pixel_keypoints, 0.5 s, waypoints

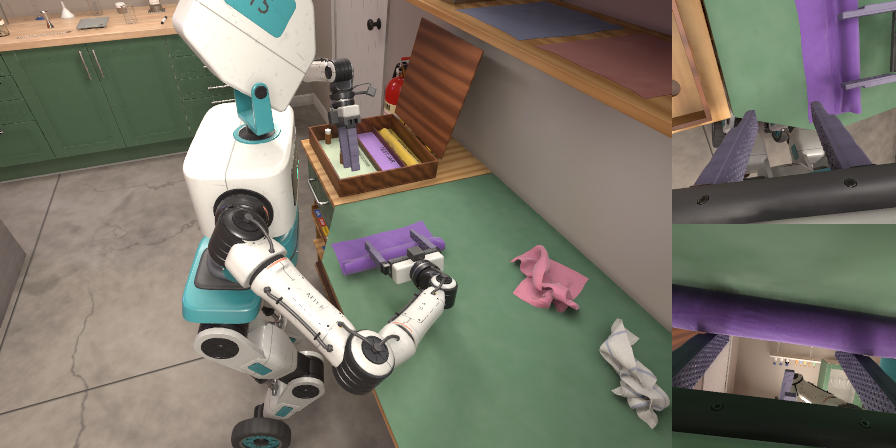R 152 46 1116, -32 -41 86, -94 23 -24, 126. L 44 -171 1173, 14 94 30, 28 25 -93, 63. Base. Camera 812, -1 -75 -66

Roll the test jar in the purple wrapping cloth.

R578563484581522486533540485 L509348500 B500500500
